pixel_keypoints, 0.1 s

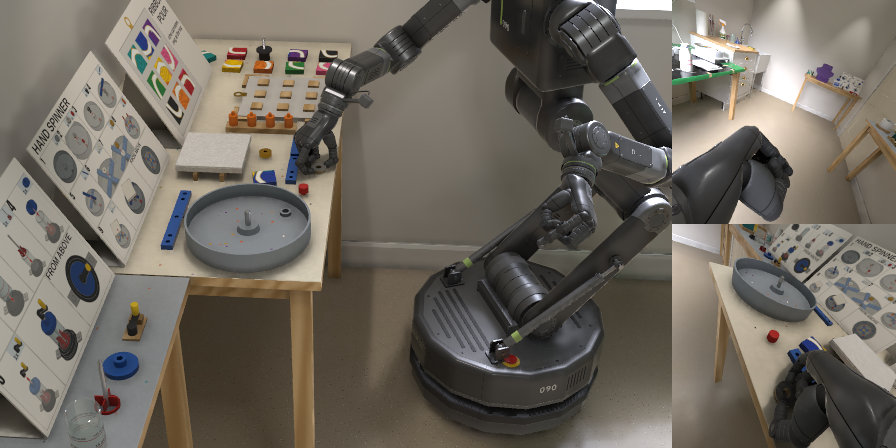R -39 -118 2207, 9 88 46, -81 33 -48, 17, tips 17 25 106, 17 69 107, 6 45 63, -10 42 56, -22 42 51. L 364 31 1701, -72 70 -1, -49 -50 71, 0, tips 21 -44 81, 17 -48 124, 6 -44 74, -10 -41 66, -22 -39 60. Base. Camera 1162, 0 -82 -57

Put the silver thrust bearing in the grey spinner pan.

R476344498486415497478419500t500505498i500495498m500500500r500501499l500500500 Lt500500500i499500500m500500500r500501500l500500500
